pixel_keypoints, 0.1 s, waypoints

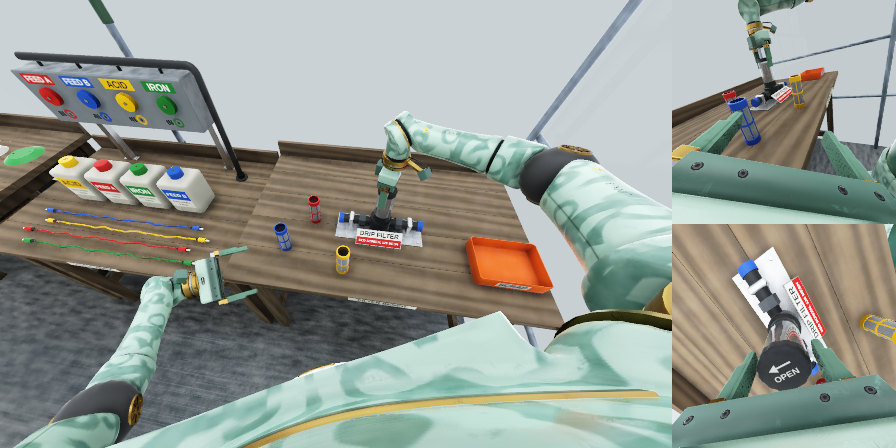R 155 -86 688, 0 60 80, -46 71 -53, 73. L -244 128 623, 94 -22 25, 27 95 -17, 110. Base. Camera 658, 0 -60 -80

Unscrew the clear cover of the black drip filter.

R557409499553446492546469506 L365585499 B500500500
